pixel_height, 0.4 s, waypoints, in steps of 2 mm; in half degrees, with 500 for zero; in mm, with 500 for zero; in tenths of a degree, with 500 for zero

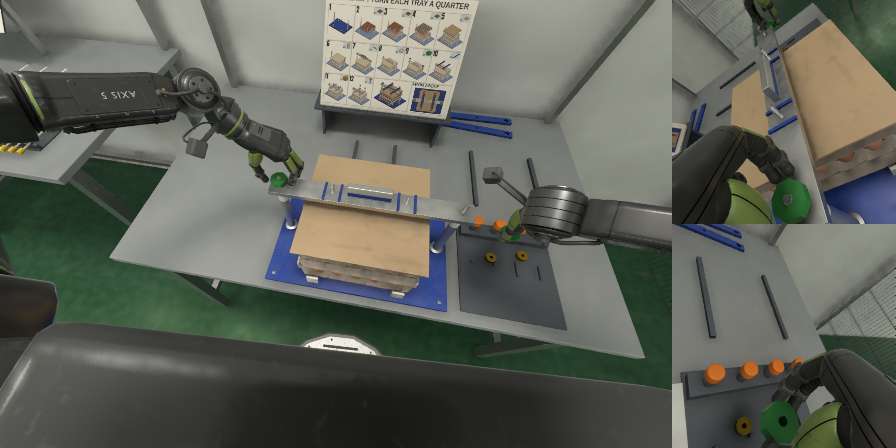R 386 511 279, 0 100 0, 81 0 59, 31, tips 15 24 124, 24 70 125, 6 71 125, -10 42 56, -22 42 51. L -132 463 394, 0 100 0, -100 0 1, 45, tips 15 -17 124, 24 -77 126, 6 -77 125, -10 -40 66, -22 -39 60. Base. Camera 1413, 0 86 51, 100 0 0

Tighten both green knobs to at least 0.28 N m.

R499201486500419501485t502520495i498490498m500490497r499501499l500500500 L277177475t500500500i500500500m500501500r500499499l500500500 B500500500
